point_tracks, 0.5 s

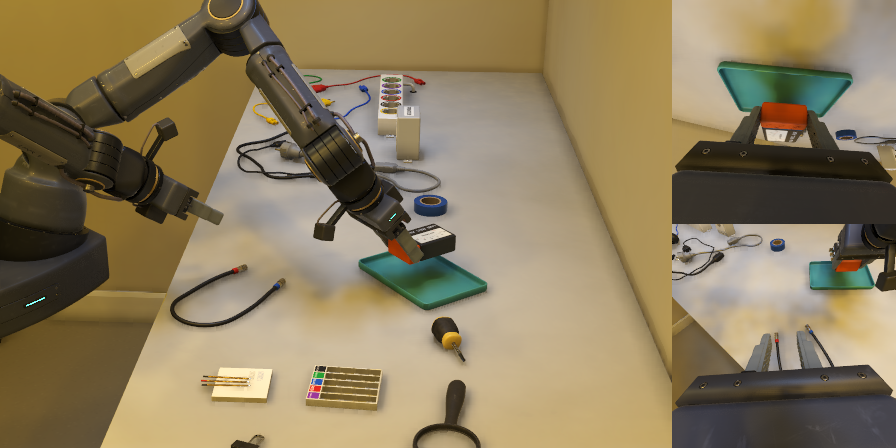R -201 -18 1702, 62 33 72, 65 31 -70, 34. L 105 35 1749, 49 61 63, -56 -34 76, 59. Camera 809, 0 -91 -40
0: (148.5, 184.2, 1.616)
1: (196.0, 206.1, 1.721)
2: (215.4, 216.5, 1.683)
10: (365.5, 198.5, 1.673)
11: (386.1, 236.6, 1.779)
12: (415.9, 254.1, 1.718)

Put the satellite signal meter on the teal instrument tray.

0: (147.2, 182.9, 1.613)
1: (194.7, 205.0, 1.718)
2: (214.2, 215.3, 1.680)
10: (365.3, 204.1, 1.678)
11: (387.7, 242.6, 1.780)
12: (413.8, 258.2, 1.727)
